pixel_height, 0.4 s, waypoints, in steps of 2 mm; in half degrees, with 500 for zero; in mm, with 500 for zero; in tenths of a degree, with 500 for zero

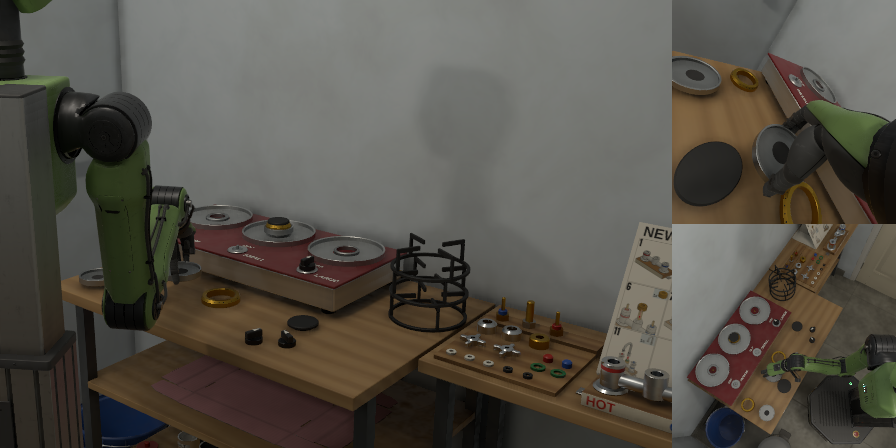R -337 697 1858, 7 100 7, -4 -6 100, 90, tips 15 -4 125, 24 101 126, 6 101 125, -10 42 56. Base. Camera 1559, 1 30 95, 100 -2 0

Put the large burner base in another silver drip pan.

R178267431500500500485t500528501i499486503m501484500r500501500 B500500447
